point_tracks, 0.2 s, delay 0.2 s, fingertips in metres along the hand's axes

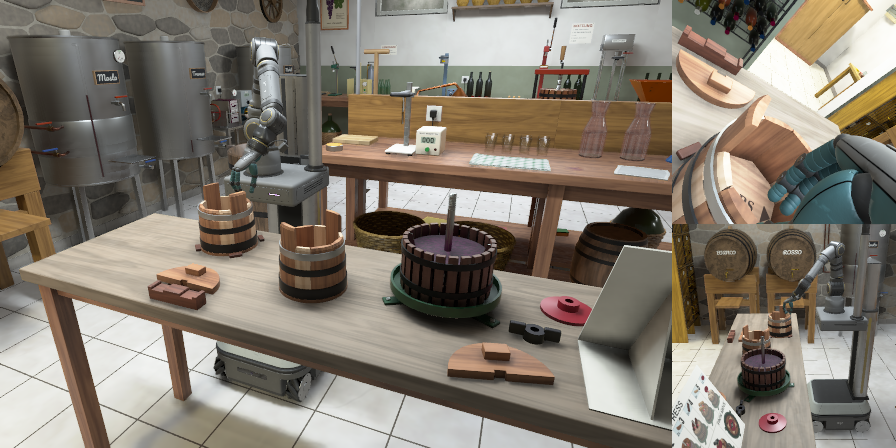R -263 -100 1254, 1 93 36, -83 21 -52, 18, tips 14 25 105, 18 56 106, 3 56 106. Base. Camera 514, 0 -93 -36
0: (241.9, 148.3, 1.212)
1: (251.5, 187.9, 1.264)
2: (239.3, 190.1, 1.245)
3 thumb: (0.014, 0.025, 0.105)
4 index: (0.018, 0.056, 0.106)
5 middle: (0.003, 0.056, 0.106)
base: (0.000, 0.000, 0.000)

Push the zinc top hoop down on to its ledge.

0: (241.8, 146.2, 1.210)
1: (251.4, 186.0, 1.263)
2: (238.8, 188.1, 1.243)
3 thumb: (0.014, 0.023, 0.105)
4 index: (0.018, 0.055, 0.106)
5 middle: (0.003, 0.055, 0.105)
